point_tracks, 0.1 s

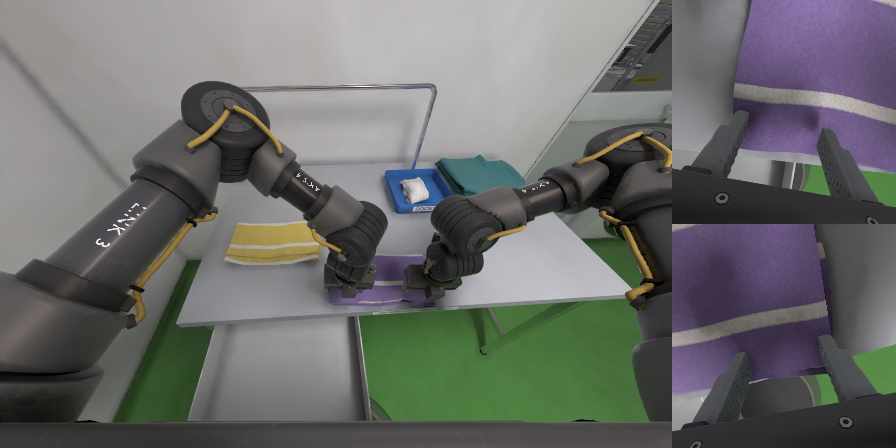R 220 172 596, 1 52 86, 100 1 -1, 62. L 29 170 598, 0 52 86, 100 1 -1, 63. Base. Head 0 47. Camera 1402, 0 -68 -73
0: (434.5, 272.8, 0.494)
1: (402.2, 287.5, 0.597)
2: (433.0, 287.7, 0.596)
10: (348.1, 272.1, 0.495)
11: (361.4, 287.1, 0.598)
12: (330.3, 286.6, 0.598)
base: (0.000, 0.000, 0.000)
head: (-0.001, 0.822)

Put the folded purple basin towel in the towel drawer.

0: (432.6, 275.3, 0.504)
1: (401.2, 289.2, 0.607)
2: (431.6, 289.7, 0.606)
10: (347.9, 274.5, 0.505)
11: (361.0, 288.9, 0.608)
12: (330.4, 288.5, 0.608)
head: (-0.003, 0.822)
